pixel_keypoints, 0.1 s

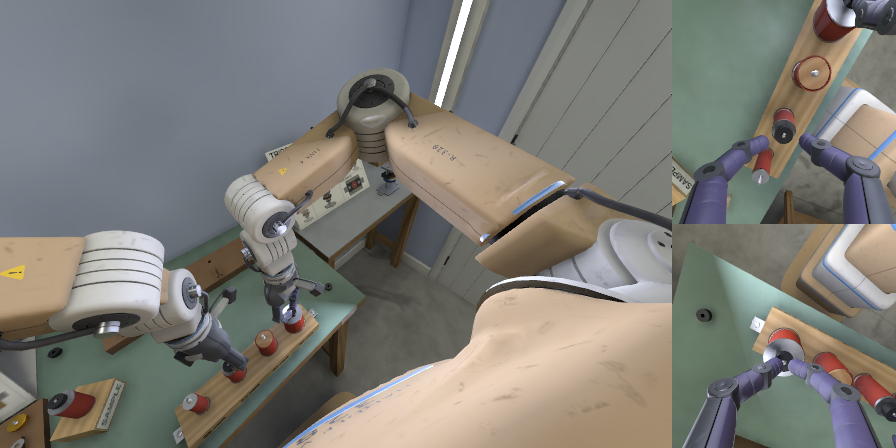R -105 196 519, 1 72 69, -34 65 -68, 4, tips 0 -9 146, 0 12 147. L -215 264 433, 0 73 69, 96 20 -21, 30, tips 0 24 146, 0 -23 146. Base. Camera 611, 0 -73 -69

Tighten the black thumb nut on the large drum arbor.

R445582501455619496452629505t500509496i500487494 L357659454398704461372690465t500501500i500499500 B500500500
